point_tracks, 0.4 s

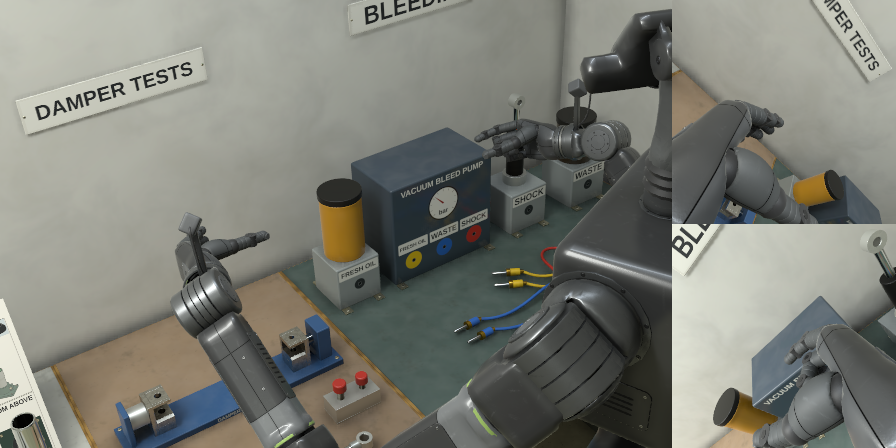R 277 -147 1663, -96 28 9, -3 -40 92, 54, tips 15 -3 125, 15 88 124, 6 44 74, -10 40 66, -21 39 60. L -160 18 1349, 50 -36 79, 85 1 -53, 96, tips 15 12 123, 21 -106 124, 4 -106 125, -13 -107 122, -28 -104 102. Base. Camera 1124, -8 -83 -54
0: (546.6, 125.8, 1.653)
1: (487.4, 150.6, 1.630)
2: (480.1, 138.0, 1.697)
3: (0.015, -0.003, 0.125)
4: (0.015, 0.088, 0.124)
5: (0.006, 0.044, 0.074)
6: (-0.010, 0.040, 0.066)
7: (-0.021, 0.039, 0.060)
10: (178.5, 266.5, 1.255)
11: (259.8, 235.9, 1.319)
12: (199.7, 234.5, 1.380)
13: (0.015, 0.012, 0.123)
14: (0.021, -0.106, 0.124)
15: (0.004, -0.106, 0.125)
16: (-0.013, -0.107, 0.122)
17: (-0.028, -0.104, 0.102)
base: (0.000, 0.000, 0.000)

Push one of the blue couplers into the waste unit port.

0: (544.0, 155.8, 1.649)
1: (489.8, 192.3, 1.641)
2: (482.2, 181.0, 1.683)
3: (0.015, 0.015, 0.109)
4: (0.016, 0.071, 0.108)
7: (-0.022, 0.039, 0.060)
10: (178.7, 266.5, 1.254)
11: (260.0, 235.9, 1.318)
12: (199.8, 234.4, 1.380)
